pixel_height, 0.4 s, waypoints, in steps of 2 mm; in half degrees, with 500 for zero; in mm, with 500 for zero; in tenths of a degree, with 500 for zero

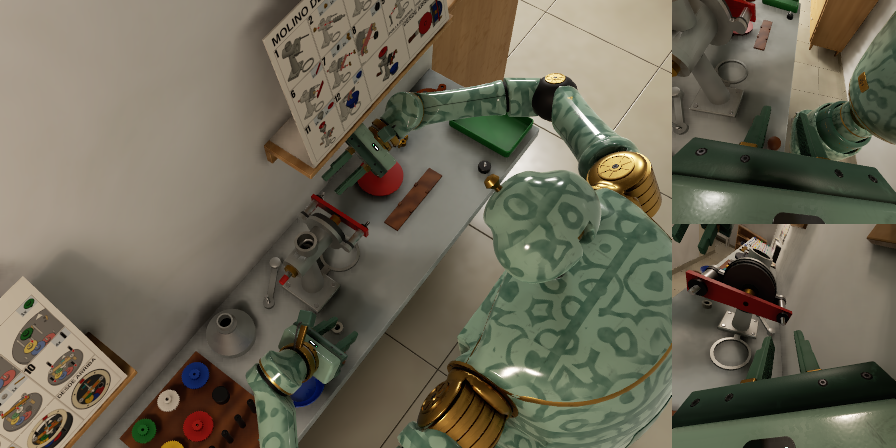R -95 1370 831, -74 25 -63, -61 -63 47, 29. L -82 1382 518, 50 61 62, 78 0 -63, 37. Base. Camera 2315, -6 88 47, 100 7 0

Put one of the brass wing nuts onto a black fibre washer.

R370151454504510447500 L341330467 B500500500
